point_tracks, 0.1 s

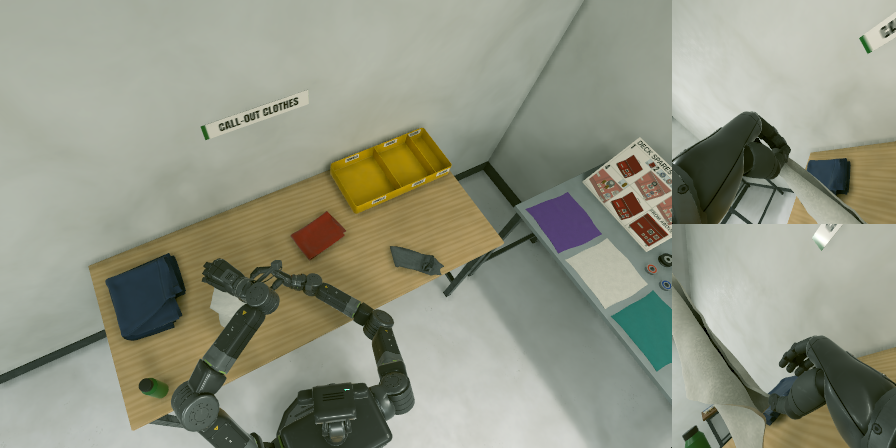R -305 235 1608, -86 44 -24, -44 -89 -6, 42, tips 15 18 124, 21 75 125, 4 76 125, -13 76 122, -27 78 109. L -349 142 1251, -48 13 87, 69 66 28, 0, tips 13 -52 119, 17 -57 125, 4 -60 125, -12 -53 122, -27 -56 109. Base. Camera 1736, 4 -47 -88
0: (283.2, 269.6, 1.637)
1: (258.9, 291.6, 1.610)
2: (251.5, 277.1, 1.606)
3: (0.015, 0.018, 0.124)
4: (0.021, 0.075, 0.125)
5: (0.004, 0.076, 0.125)
6: (-0.013, 0.076, 0.122)
7: (-0.027, 0.078, 0.109)
10: (227.8, 269.1, 1.146)
11: (220.1, 272.8, 1.253)
12: (214.9, 268.5, 1.248)
13: (0.013, -0.052, 0.119)
14: (0.017, -0.057, 0.125)
15: (0.004, -0.060, 0.125)
16: (-0.012, -0.053, 0.122)
17: (-0.027, -0.056, 0.109)
base: (0.000, 0.000, 0.000)

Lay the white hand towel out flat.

0: (279.3, 272.0, 1.633)
1: (254.9, 294.1, 1.606)
2: (247.4, 279.6, 1.602)
6: (-0.013, 0.077, 0.122)
10: (227.8, 269.1, 1.146)
11: (220.0, 272.8, 1.253)
12: (214.9, 268.5, 1.248)
13: (0.020, -0.075, 0.105)
14: (0.020, -0.037, 0.116)
15: (0.005, -0.049, 0.120)
16: (-0.012, -0.054, 0.122)
